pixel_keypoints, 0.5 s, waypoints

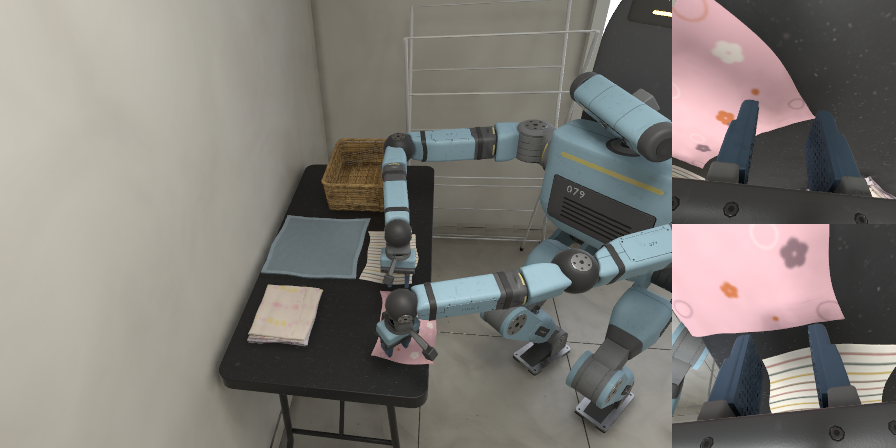R 180 163 1386, 8 79 60, -98 -4 19, 37. L 148 302 1205, 0 68 73, -86 37 -35, 38. Camera 1783, -9 -80 -60

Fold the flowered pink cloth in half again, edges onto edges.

R570543492580591492559589492 L564632517553679516576678495
